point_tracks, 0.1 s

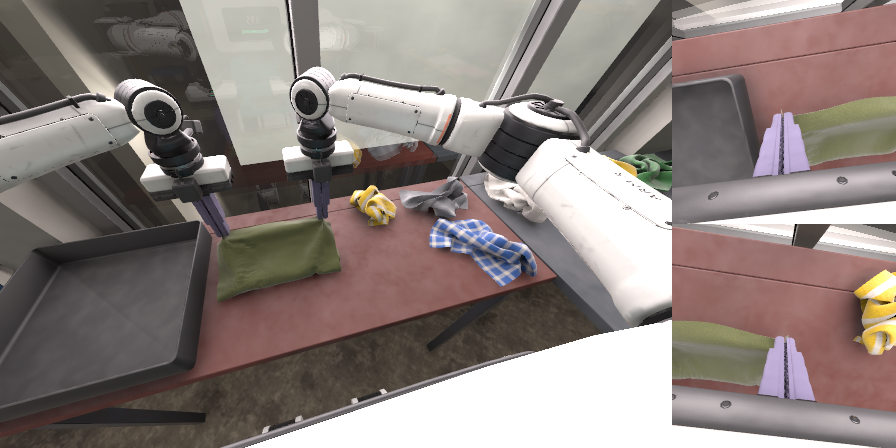R -34 -28 539, 0 67 74, 97 -18 16, 2. L -255 12 502, 0 67 75, 97 -19 16, 2. Base. Head -14 49. Camera 1276, 0 -66 -75
0: (318.2, 169.1, 0.449)
1: (316.3, 212.2, 0.537)
2: (325.3, 210.6, 0.541)
10: (196.0, 186.3, 0.413)
11: (226.2, 227.6, 0.504)
12: (215.8, 229.5, 0.500)
base: (0.000, 0.000, 0.000)
head: (-0.248, 0.851)

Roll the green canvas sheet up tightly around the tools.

0: (317.3, 173.9, 0.475)
1: (316.0, 213.9, 0.564)
2: (323.8, 212.6, 0.567)
10: (202.4, 190.4, 0.438)
11: (229.4, 228.8, 0.530)
12: (220.5, 230.5, 0.527)
